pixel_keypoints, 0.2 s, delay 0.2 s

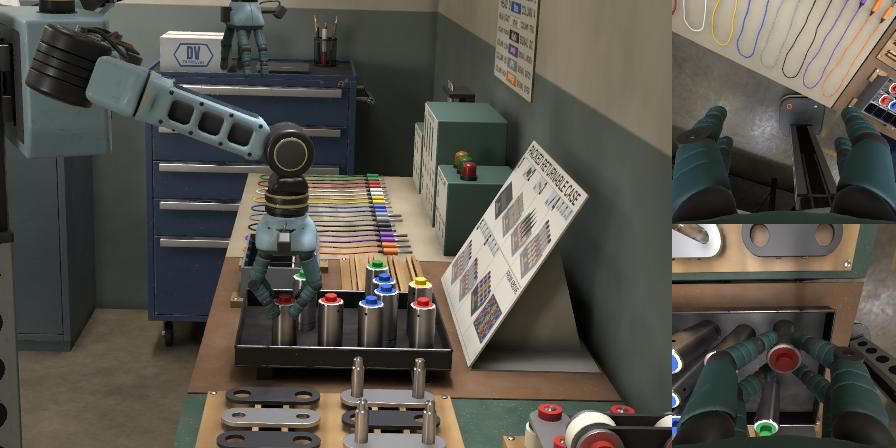R -71 113 1520, -3 97 26, -100 -2 -2, 10, tips 19 -13 130, 19 14 130, -19 14 130, -19 -14 130. L -188 -320 2227, -3 97 26, 44 24 -86, 112, tips 19 66 131, 19 -66 131, -19 -66 131, -19 66 131. Base. Camera 603, 3 -97 -26

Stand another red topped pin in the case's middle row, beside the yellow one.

R451437499457563499443563499t500511495i500483492m500482492r500517492 L408177500 B500500500
